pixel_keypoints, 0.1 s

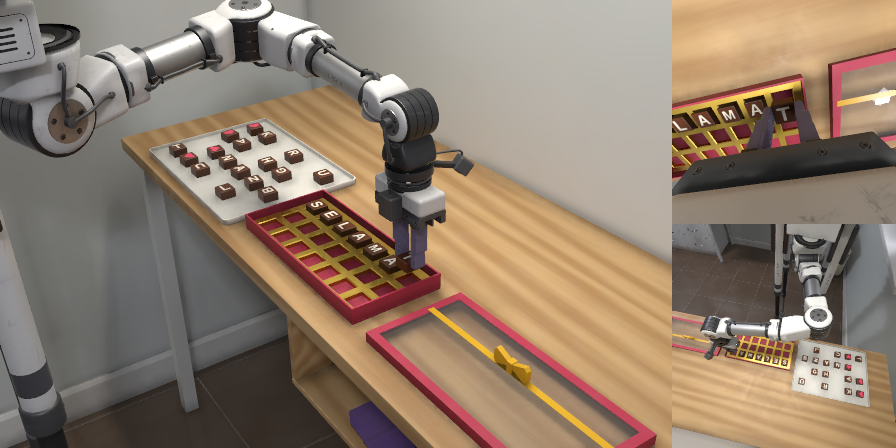R 111 46 1218, 5 87 49, 53 39 -75, 29. Base. Camera 706, -4 -87 -50

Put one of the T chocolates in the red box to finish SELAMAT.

R572441502564537500581555503 B500500500
